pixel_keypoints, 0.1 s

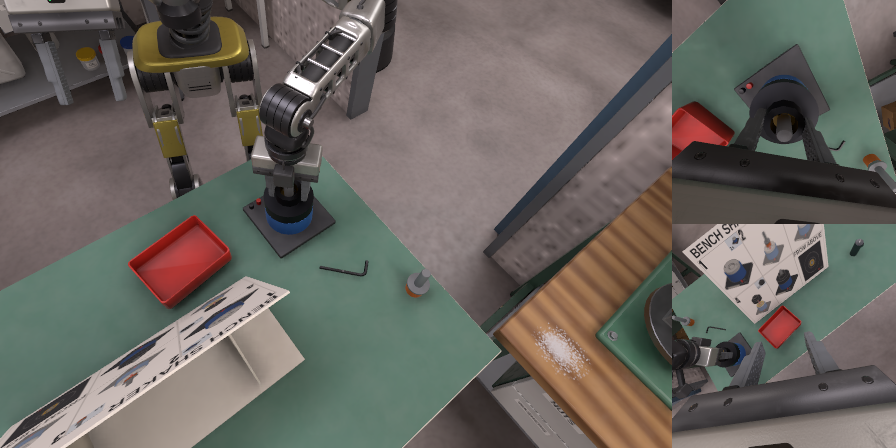R -321 -173 529, 4 89 45, -97 14 -18, 56. L -89 -62 758, -9 48 87, 99 15 2, 50. Camera 741, 9 -48 -87

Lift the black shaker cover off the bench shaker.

L451389500467446507437454492
